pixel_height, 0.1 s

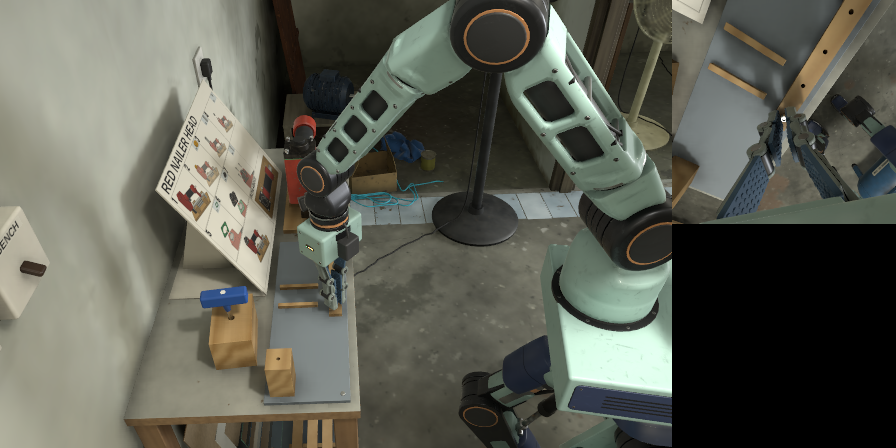R -35 740 687, 0 100 0, 68 0 73, 7. Base. Camera 783, -3 64 77, 100 4 0

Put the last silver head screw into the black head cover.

R333292050500500500493 B500500500
